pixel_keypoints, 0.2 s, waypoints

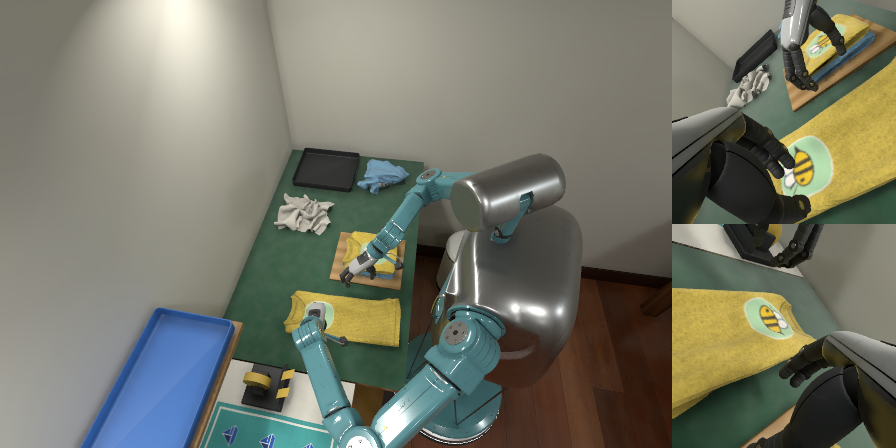R 83 195 1283, 5 63 78, -96 24 -14, 74, tips 16 3 125, 21 91 125, 4 92 125. L -47 312 1141, 5 59 80, 5 80 -60, 30, tips 15 -25 124, 21 -70 125, 4 -70 126. Base. Camera 1195, -5 -62 -78

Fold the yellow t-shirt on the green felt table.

R521555497530577498509590494t500504500i500495500m500495500 L482627505486664504486637508t500501501i500501500m500501500 B500500500
